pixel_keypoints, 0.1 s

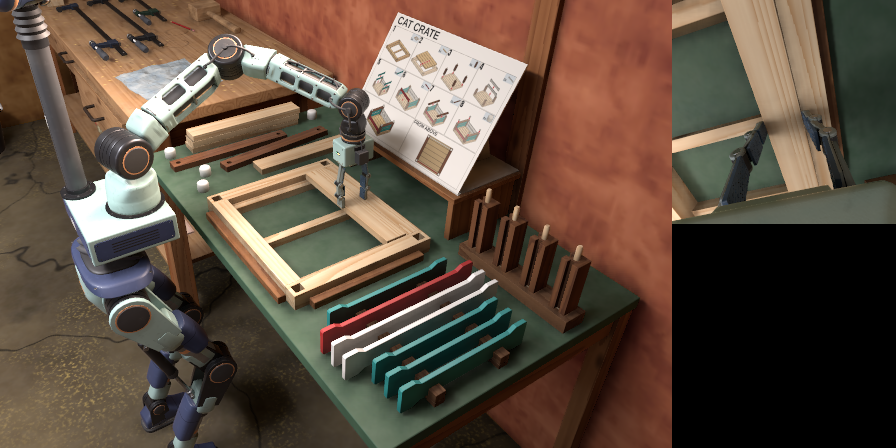R 46 -78 1711, 0 81 59, 84 -32 44, 63. Base. Camera 1001, 0 -81 -58

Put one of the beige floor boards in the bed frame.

R516402500500466497530449502 B500500500
